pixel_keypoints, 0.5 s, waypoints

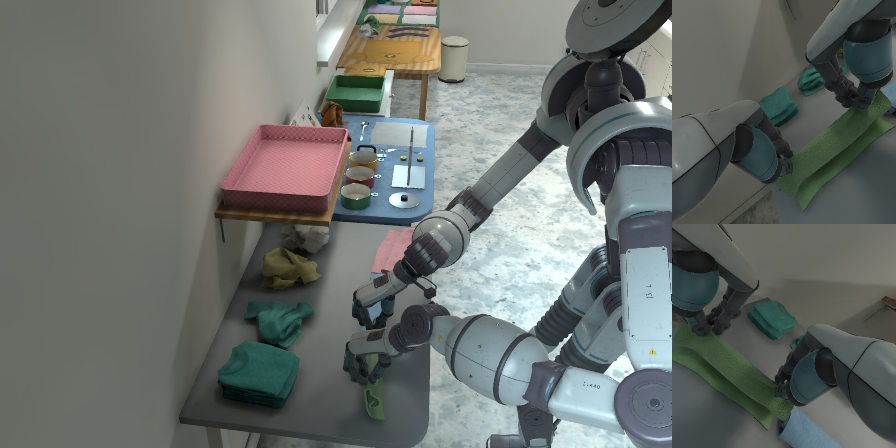R 90 264 1479, -6 82 57, -100 -3 -6, 0, tips 22 42 154, 30 61 154, 6 61 155. L 71 355 1348, -6 83 55, 95 21 -22, 0, tips 21 -43 154, 30 -63 155, 6 -62 154. Base. Camera 1892, -1 -83 -56

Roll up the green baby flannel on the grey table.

R541587489539640490532639490t501516495i500493497m500496498 L536656487535713488527710488t502486496i499509497m500502499 B500500500
